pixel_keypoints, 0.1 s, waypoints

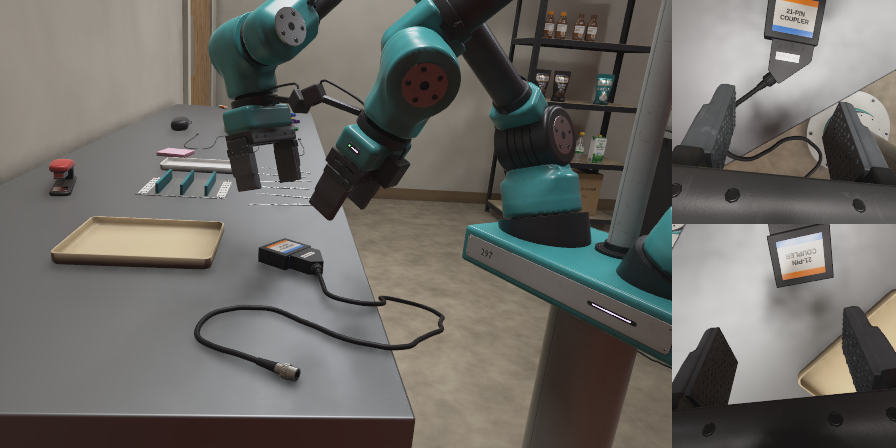R -98 -69 812, 18 98 12, -56 20 -80, 81. L 8 -33 714, -46 73 50, 56 -20 81, 68. Camera 1151, 7 -95 -29

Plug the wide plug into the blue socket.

R416296506452410508407423508 L558334484529444485493460483
